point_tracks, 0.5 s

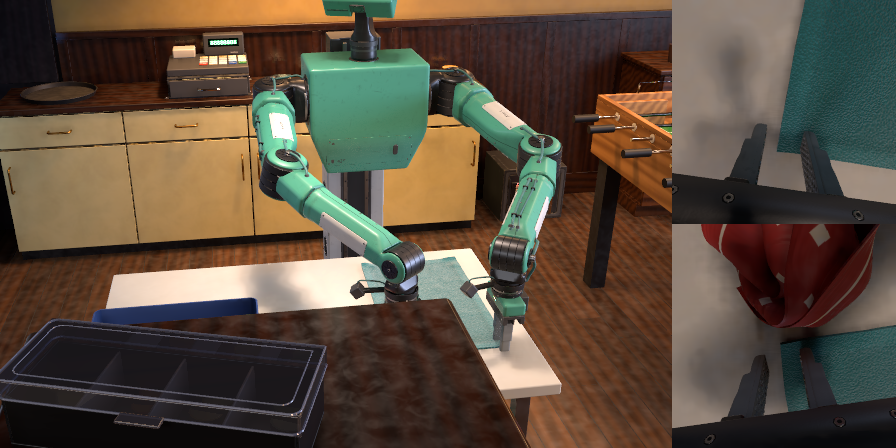R 135 265 1663, 1 90 43, -14 -43 89, 30. L 357 250 1688, 0 90 43, -14 -42 89, 33. Base. Camera 954, -1 -91 -42
0: (400.1, 299.2, 1.611)
1: (401.2, 354.6, 1.641)
2: (396.1, 341.2, 1.686)
10: (505.5, 290.8, 1.637)
11: (496.4, 332.3, 1.712)
12: (504.5, 345.9, 1.664)
base: (0.000, 0.000, 0.000)

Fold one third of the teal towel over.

0: (398.7, 301.5, 1.616)
1: (400.2, 357.1, 1.644)
2: (394.8, 343.0, 1.691)
10: (504.7, 293.4, 1.641)
11: (495.8, 334.8, 1.715)
12: (503.8, 348.4, 1.668)
